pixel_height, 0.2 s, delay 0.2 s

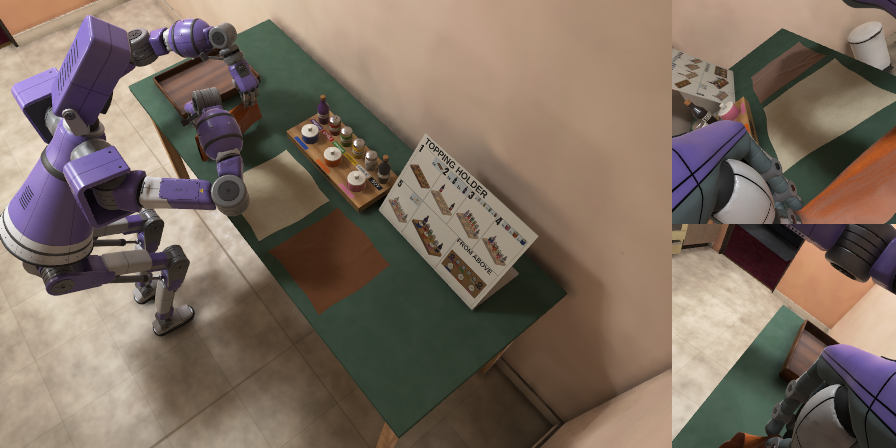R -451 1239 1123, 0 100 1, -61 -1 79, 0, tips 17 35 123, 23 49 124, 5 45 124, -10 43 56. L -308 1237 1232, 1 100 0, -61 1 79, 0, tips 15 -36 126, 23 -49 125, 7 -49 126, -10 -44 56. Base. Camera 1367, -1 85 52, 100 1 0

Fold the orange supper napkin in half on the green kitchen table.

R197126111500500500500t500506498i500498499m500498499r500499501 L244102111500500500500t501484495i499504498m498508496r500500500 B500500500
